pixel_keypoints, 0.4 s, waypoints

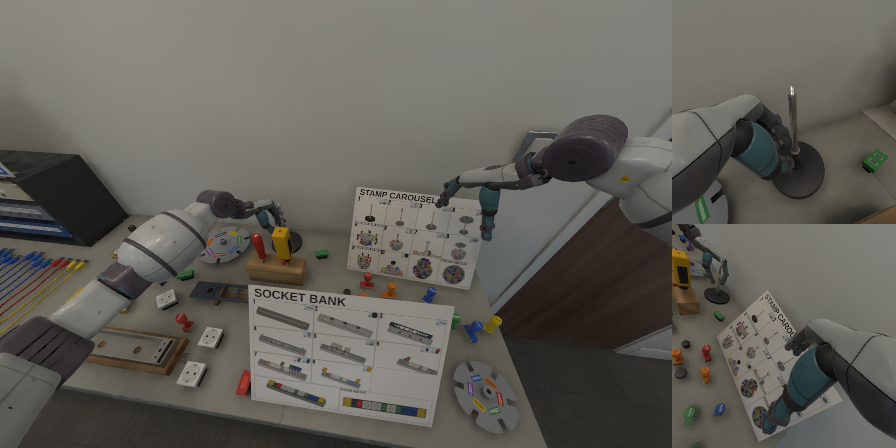R 328 -19 579, 0 75 66, -42 -60 68, 119, tips 21 -14 152, 30 130 154, 6 130 154. L -224 16 868, 42 71 56, -17 67 -72, 17, tips 21 -38 153, 34 -76 155, 8 -75 155. Base. Head 0 42. Camera 1459, 0 -74 -67

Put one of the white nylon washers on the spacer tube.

R645426499648513499605466500t500500500i500500500m500500500 L383456449399501457403487475t500507500i500490500m500490499 B500500500
